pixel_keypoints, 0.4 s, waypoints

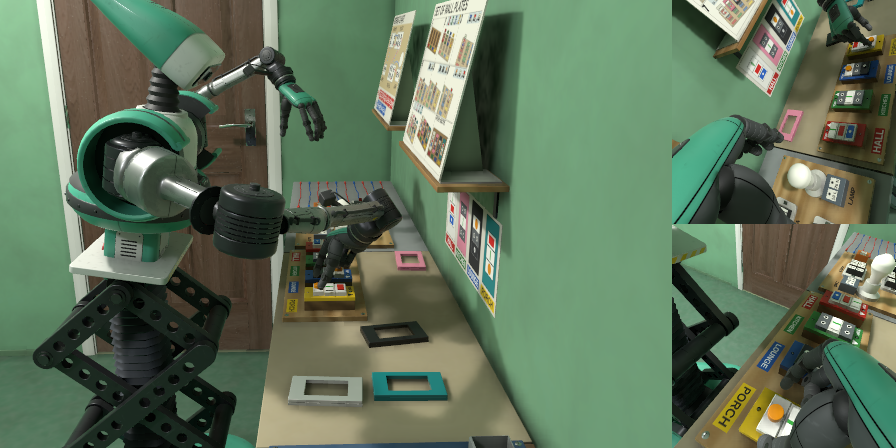R -33 109 1266, -45 88 18, -18 -29 94, 34, tips 15 12 125, 15 77 126, 7 44 63, -10 43 57, -22 41 51. L -102 -240 1637, 2 96 29, -73 -19 65, 96, tips 15 12 123, 21 -106 124, 4 -106 125, -13 -107 122, -28 -104 102. Base. Camera 546, 0 -96 -29

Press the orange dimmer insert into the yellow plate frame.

R486493469482587468481573476t500497500i500508500m500499511r500498506l500499506 L459297500 B500500500
